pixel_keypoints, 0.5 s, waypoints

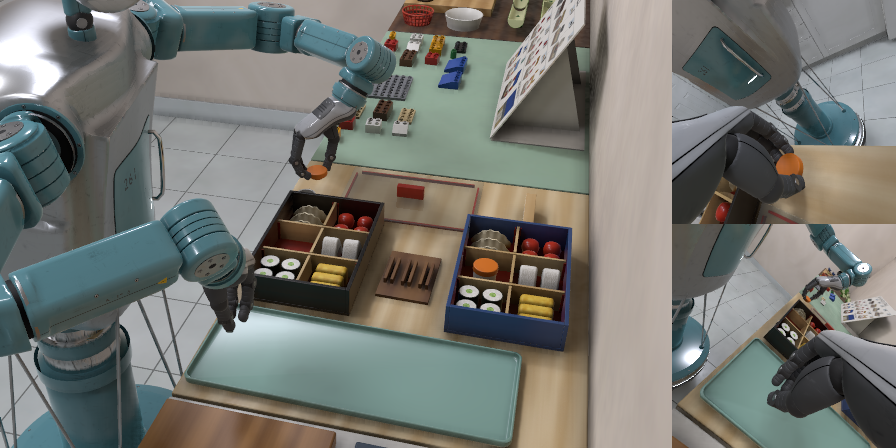R -135 121 1043, 1 83 56, 24 -54 81, 7, tips 15 36 124, 21 58 126, 4 58 125. L -37 -106 1484, 0 83 55, 89 -26 39, 28, tips 15 -26 124, 21 -68 126, 3 -70 125. Base. Camera 1590, -1 -83 -55

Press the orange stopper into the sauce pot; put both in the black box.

R388524500391647498399624502t500500500i500500500m500500500 L467343476478430473460433482t503472491i499519494m501509497 B500500500
